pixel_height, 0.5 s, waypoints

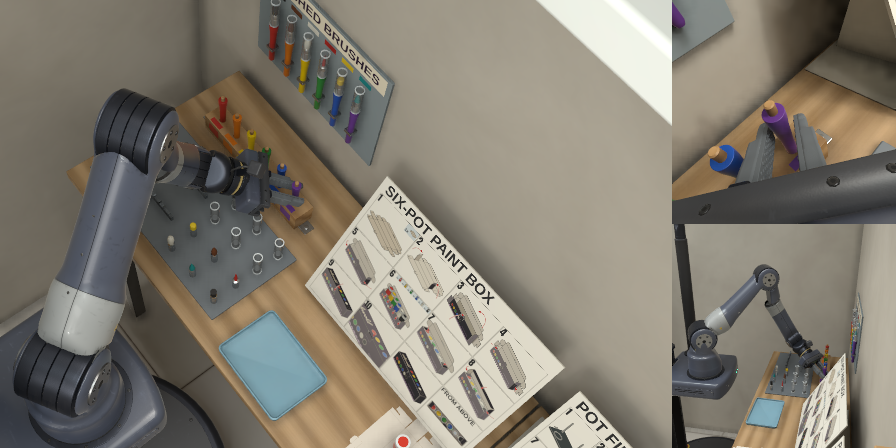R 86 1431 776, 87 49 7, 8 0 -100, 22. Base. Camera 1509, 10 89 45, 99 -11 0

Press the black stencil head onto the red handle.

R274193100499499513506
